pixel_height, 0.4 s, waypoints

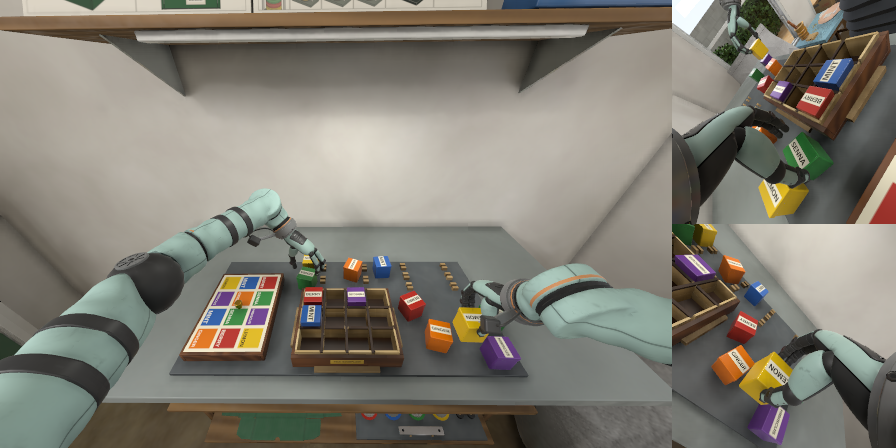R 269 402 264, 1 100 0, 4 0 100, 41, tips 13 9 105, 20 62 105, 5 63 105. L -88 455 452, 1 100 -1, -96 1 29, 58, tips 13 -4 104, 20 -74 106, 6 -75 106. Base. Camera 538, -1 56 83, 100 1 0

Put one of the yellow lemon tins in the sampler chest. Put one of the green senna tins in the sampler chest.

R401281144500498500485t501512499i499495499m500494499 L305267080500500500501t500501500i500499500m500500500 B500500500
